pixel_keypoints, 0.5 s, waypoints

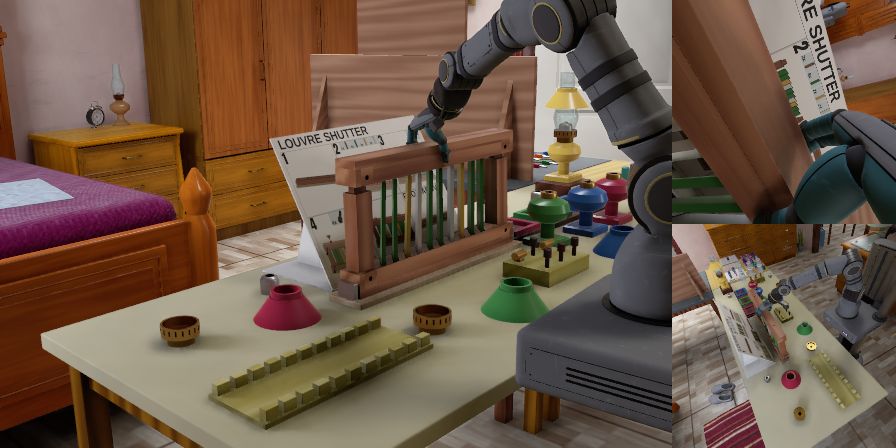R 181 -128 1467, 26 80 55, -68 -25 69, 45, tips 6 10 104, 20 67 105, 6 68 105. Base. Camera 479, -3 -97 -25

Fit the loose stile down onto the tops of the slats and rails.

R579305495609395491576382499t505491500i500509500m500509500 B500500500
